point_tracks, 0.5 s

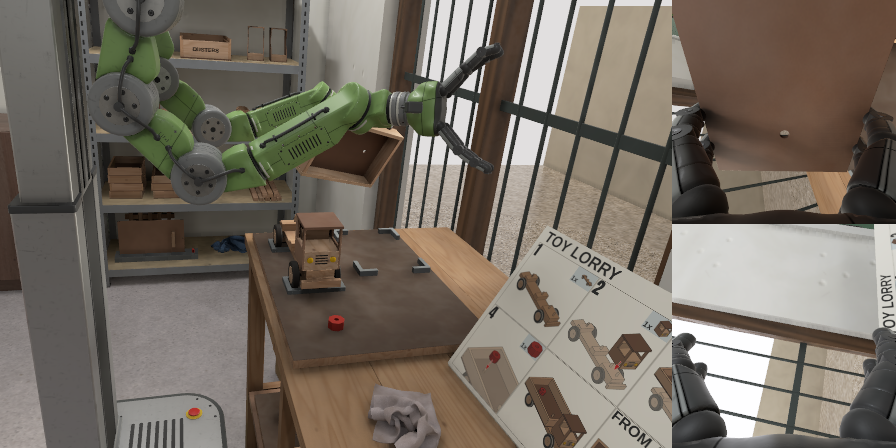R 267 -187 859, 92 10 -38, -4 99 16, 126, tips 18 -95 132, 18 96 133, -18 96 133, -18 -95 133. L 73 -172 1265, 46 66 -59, -49 74 45, 126, tips 18 84 140, 18 -82 140, -18 -82 140, -18 84 140. Base. Camera 1364, 8 -93 -36
0: (425.0, 108.5, 0.905)
1: (500.6, 63.6, 0.847)
2: (492.9, 154.0, 0.871)
3: (0.018, -0.095, 0.132)
4: (0.018, 0.096, 0.133)
5: (-0.018, 0.096, 0.133)
6: (-0.018, -0.095, 0.133)
10: (342.1, 125.1, 1.336)
11: (349.8, 175.9, 1.298)
12: (381.0, 127.6, 1.232)
13: (0.018, 0.084, 0.140)
14: (0.018, -0.082, 0.140)
15: (-0.018, -0.082, 0.140)
16: (-0.018, 0.084, 0.140)
base: (0.000, 0.000, 0.000)

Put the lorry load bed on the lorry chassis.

0: (431.3, 98.6, 0.946)
1: (479.7, 32.8, 0.925)
2: (506.1, 110.3, 0.955)
3: (0.018, -0.096, 0.132)
10: (348.9, 126.3, 1.342)
11: (360.0, 170.7, 1.276)
12: (375.4, 113.1, 1.214)
13: (0.018, 0.042, 0.150)
14: (0.018, -0.025, 0.148)
15: (-0.018, -0.022, 0.147)
16: (-0.018, 0.022, 0.147)
